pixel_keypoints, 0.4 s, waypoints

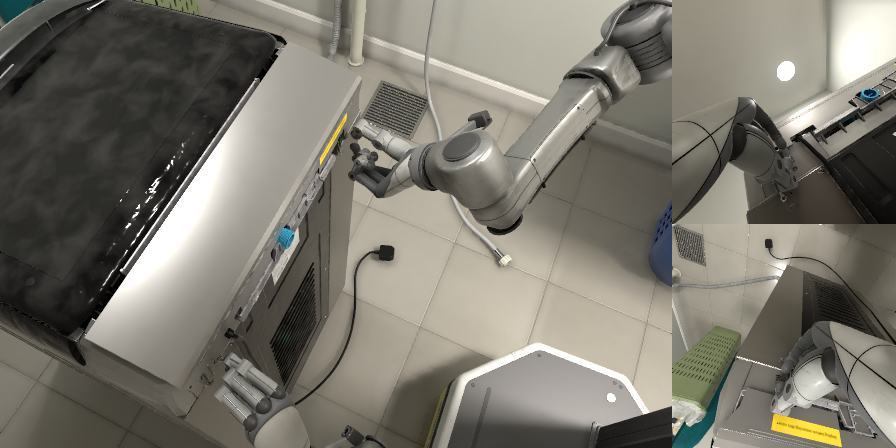R 26 -132 881, -75 -56 36, -5 58 81, 5, tips 17 35 122, 18 67 124, 7 47 80, -11 44 71. L -138 180 720, -73 -56 38, -3 59 81, 5, tips 17 -35 122, 18 -66 124, 7 -47 80, -11 -44 71. Base. Camera 718, 2 -45 -89

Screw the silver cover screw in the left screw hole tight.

R574446523514372502516377502t500500500i500500500m500500500r500500499 L457810529396706508386710496t500500500i500501500m500500499r500500499 B500500500
